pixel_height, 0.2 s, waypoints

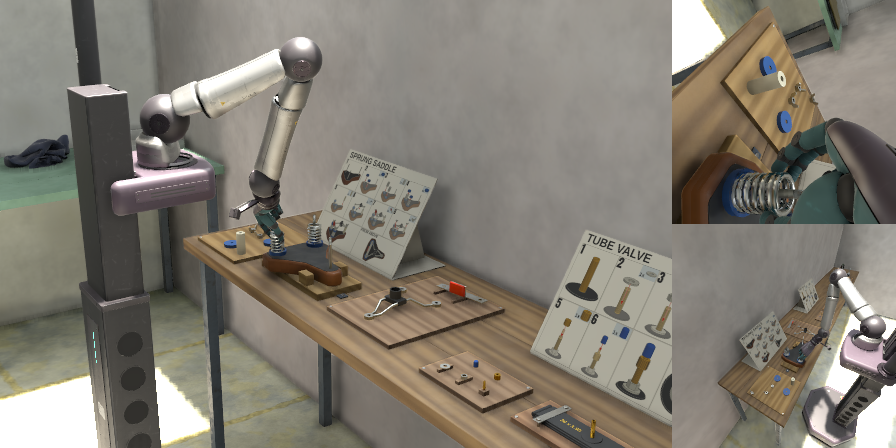R -169 761 2170, 40 89 24, -49 -1 87, 34, tips 15 21 124, 24 70 126, 6 70 125, -10 42 56, -22 42 51. Base. Camera 867, 0 32 95, 100 1 0

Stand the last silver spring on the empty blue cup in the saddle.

R275233107500500500504t500497500i500504500m500503500r500500501l501500500 B500500500
